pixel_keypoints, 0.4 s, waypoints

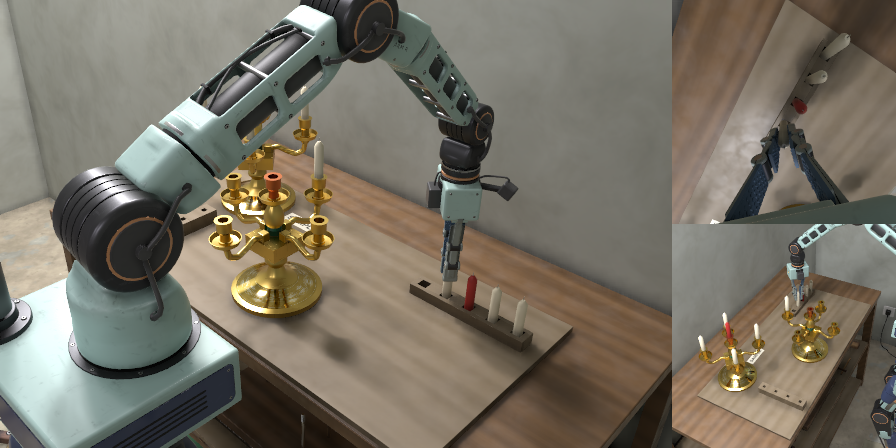R 202 76 1274, -1 86 52, 2 52 -86, 15. Base. Camera 1613, 1 -86 -51

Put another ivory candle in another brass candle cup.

R602379443595470444597481448 B500500500
